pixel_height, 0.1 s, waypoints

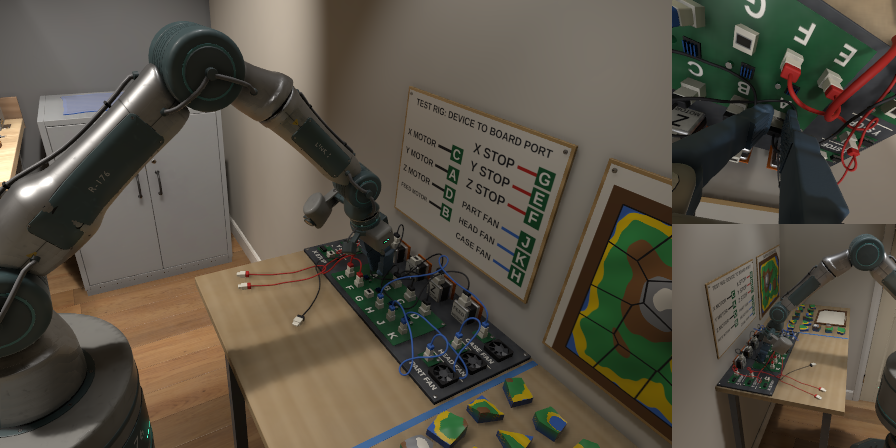R 124 588 861, 27 93 24, -60 -3 80, 15. Base. Camera 628, 2 49 87, 100 -5 0

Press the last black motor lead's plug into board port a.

R377264039500500502485 B500501500
